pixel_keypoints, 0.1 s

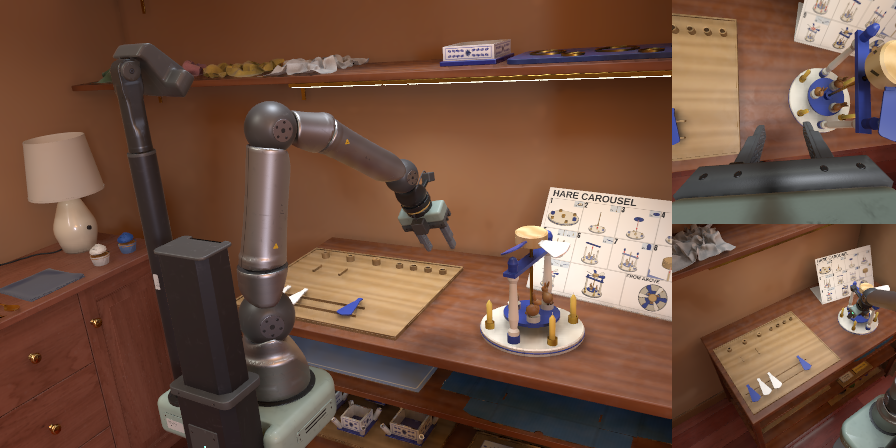R 254 49 1550, 48 71 52, 81 -12 -58, 53. Camera 1594, -10 -94 -32

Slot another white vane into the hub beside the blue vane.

R568485515569536519596536523
